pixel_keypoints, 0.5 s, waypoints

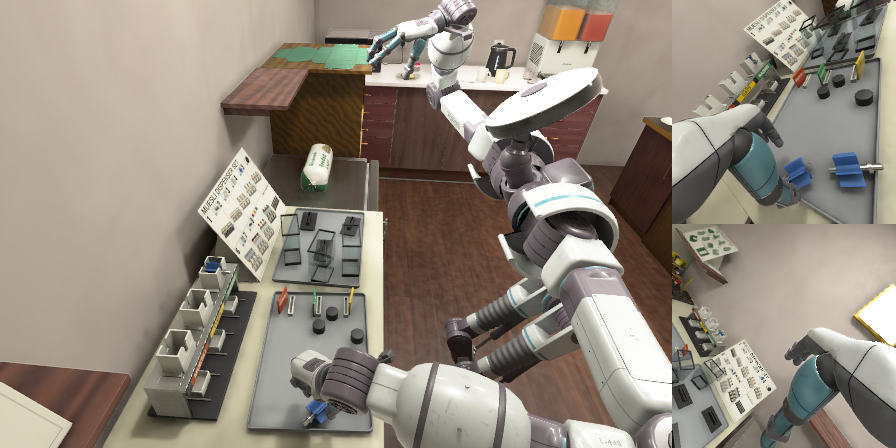R 168 -482 1164, -48 67 56, -81 -11 -58, 119, tips 21 -14 152, 30 130 154, 6 130 155. L -44 373 820, -1 80 59, 71 43 -56, 48, tips 21 -11 153, 21 -105 155, 9 -54 93. Base. Camera 867, 1 -81 -59

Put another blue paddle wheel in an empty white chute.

R577209500i500500500m500500500 L479716511490778512470749507t500500500i500500500m500500500 B500500500
